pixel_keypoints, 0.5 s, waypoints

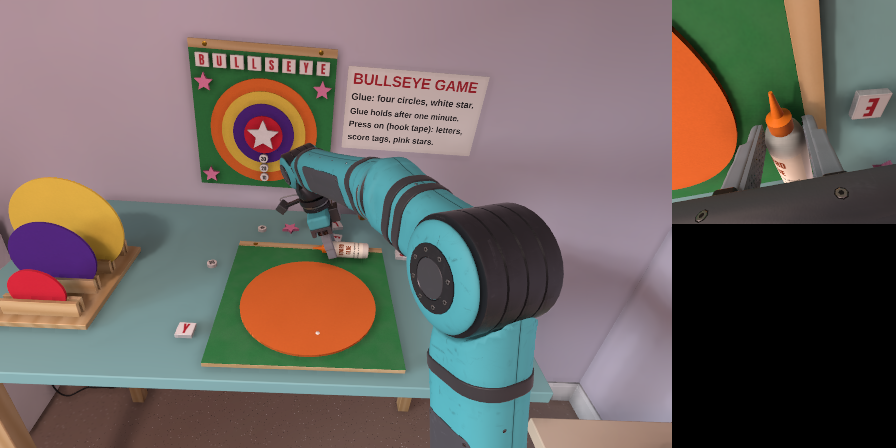R -11 59 997, 27 82 50, -2 -52 86, 36. Camera 600, 8 -85 -52

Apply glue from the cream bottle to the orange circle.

R481461477496532482496517475
